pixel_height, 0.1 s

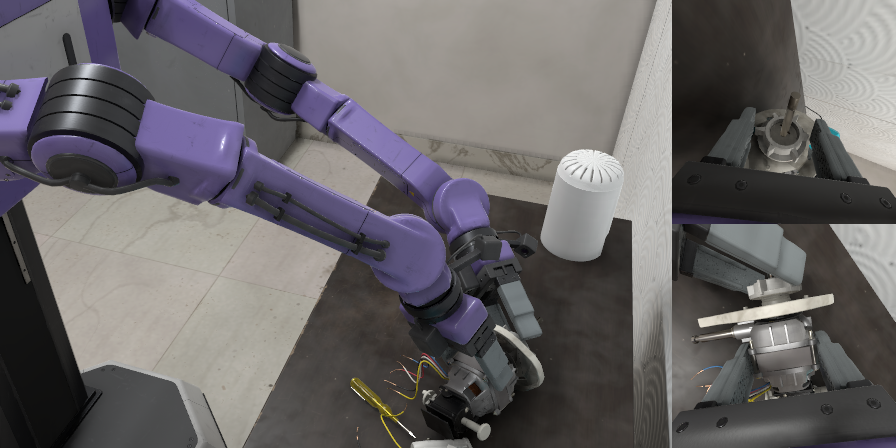R 175 658 572, 48 88 1, 61 -32 -73, 67. L 239 668 625, 31 40 -86, 14 -92 -37, 62. Camera 725, 0 61 79, 100 0 0

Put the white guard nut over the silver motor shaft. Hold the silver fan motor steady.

R475364067500500500490 L516339056495502495508
